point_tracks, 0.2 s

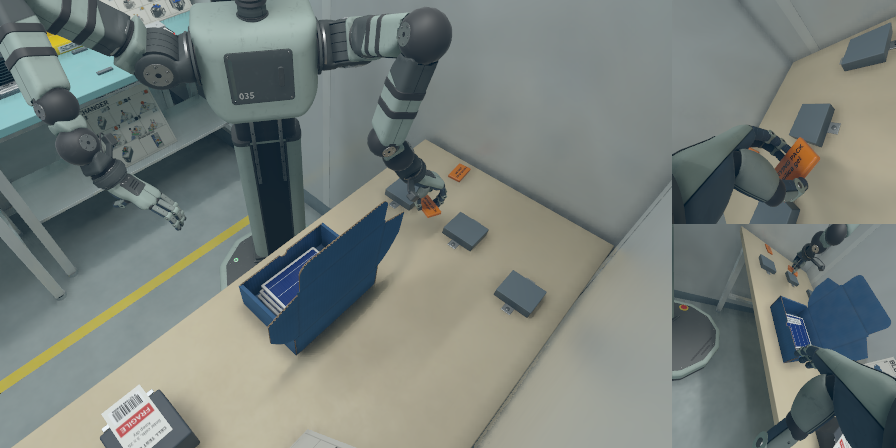R -396 -18 937, -16 63 76, 97 23 2, 81, tips 13 -31 89, 18 110 89, 3 111 91, -11 111 88. L 232 -50 1118, 0 67 74, -94 25 -23, 35, tips 14 -18 104, 19 -66 105, 5 -65 105, -8 -36 47. Base. Camera 1710, 2 -65 -76
0: (139.0, 174.5, 0.846)
1: (125.9, 209.2, 0.936)
2: (172.2, 220.0, 0.938)
3: (0.013, -0.031, 0.089)
4: (0.018, 0.110, 0.089)
5: (0.003, 0.111, 0.091)
6: (-0.011, 0.111, 0.088)
10: (434.6, 167.3, 1.029)
11: (416.8, 206.1, 1.111)
12: (436.1, 200.9, 1.124)
13: (0.014, -0.018, 0.104)
14: (0.019, -0.066, 0.105)
15: (0.005, -0.065, 0.105)
16: (-0.008, -0.036, 0.047)
base: (0.000, 0.000, 0.000)

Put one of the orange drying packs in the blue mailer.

0: (138.9, 174.5, 0.846)
1: (125.8, 209.2, 0.936)
2: (172.1, 220.0, 0.938)
5: (0.003, 0.110, 0.091)
10: (415.7, 171.9, 1.005)
11: (401.0, 209.5, 1.091)
12: (416.3, 207.4, 1.096)
13: (0.015, -0.036, 0.099)
14: (0.019, -0.057, 0.103)
15: (0.005, -0.057, 0.103)
16: (-0.008, -0.035, 0.048)
